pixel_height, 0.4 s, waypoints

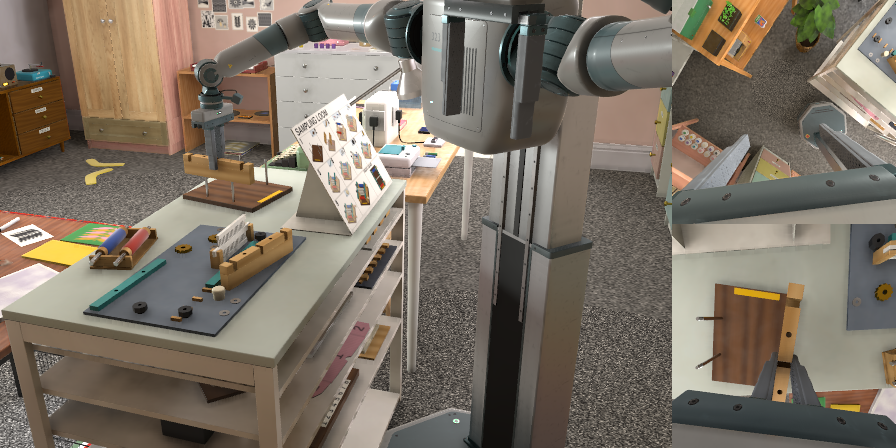R -354 574 1869, 0 100 0, -50 0 -86, 22. L 182 202 840, 0 100 0, -45 0 89, 128. Base. Camera 698, -1 38 92, 100 2 0

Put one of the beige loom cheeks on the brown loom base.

R216167112500501499478 L484115495500500499500 B500500500
